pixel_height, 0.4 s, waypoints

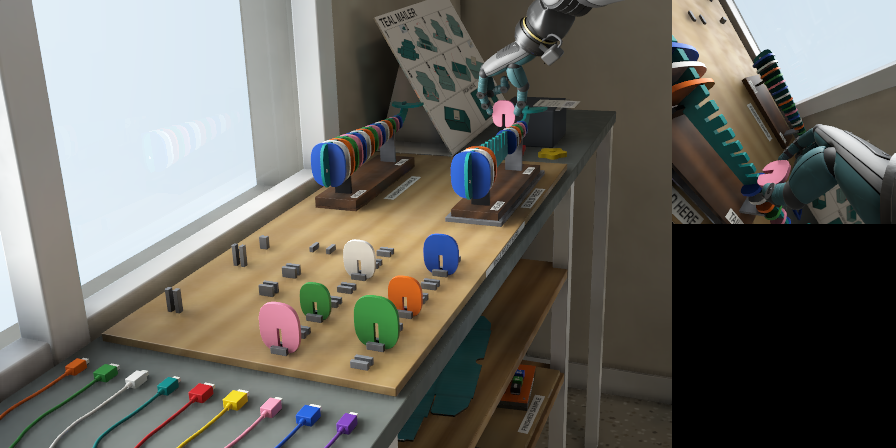R 246 307 1359, 11 96 25, -90 -1 44, 19, tips 13 17 104, 13 60 105, 5 37 53. Base. Camera 457, -2 34 94, 100 6 0

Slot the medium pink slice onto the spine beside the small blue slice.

R503109148501500500485t502518496i502483495m500500500 B500500500
